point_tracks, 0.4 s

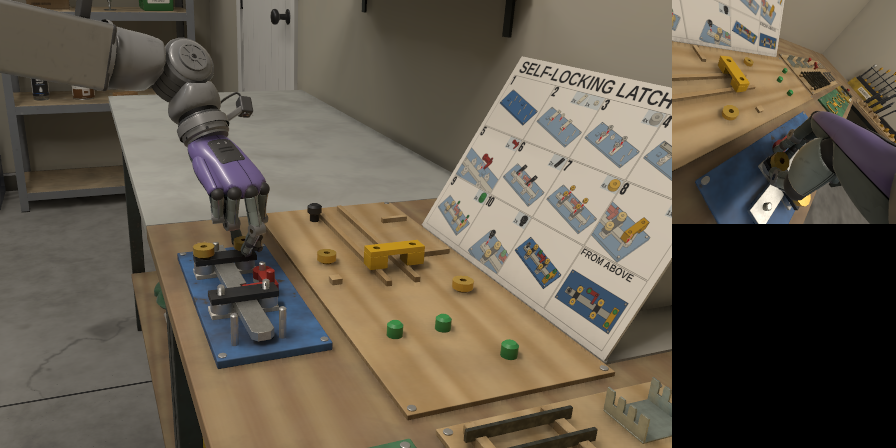R -118 20 873, -2 93 36, 66 29 -69, 19, tips 16 30 122, 24 62 123, 6 65 123, -8 29 64, -17 31 57. Base. Camera 376, 3 -94 -35
0: (240.8, 148.0, 0.830)
1: (235.0, 234.1, 0.887)
2: (252.1, 243.2, 0.860)
3: (0.016, 0.030, 0.122)
4: (0.024, 0.062, 0.123)
5: (0.006, 0.065, 0.123)
6: (-0.008, 0.029, 0.064)
7: (-0.017, 0.031, 0.057)
base: (0.000, 0.000, 0.000)

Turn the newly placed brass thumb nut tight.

0: (241.2, 147.9, 0.830)
1: (246.1, 235.5, 0.884)
2: (240.3, 242.1, 0.862)
3: (0.017, 0.041, 0.118)
4: (0.023, 0.057, 0.122)
5: (0.006, 0.058, 0.121)
7: (-0.016, 0.031, 0.058)
